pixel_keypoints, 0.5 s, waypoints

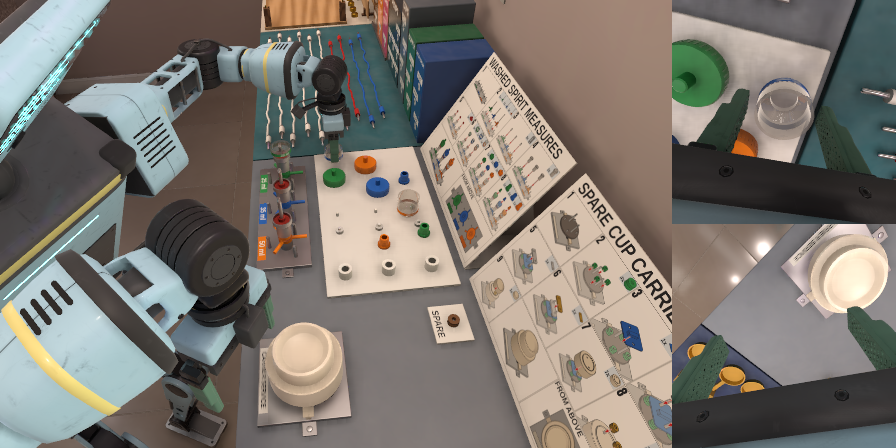R -118 166 568, 4 70 71, 41 -66 63, 110. L -7 -195 1198, 3 70 72, -9 -71 70, 62. Base. Camera 755, -4 -70 -71

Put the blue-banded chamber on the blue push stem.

L495330502495378496498400507
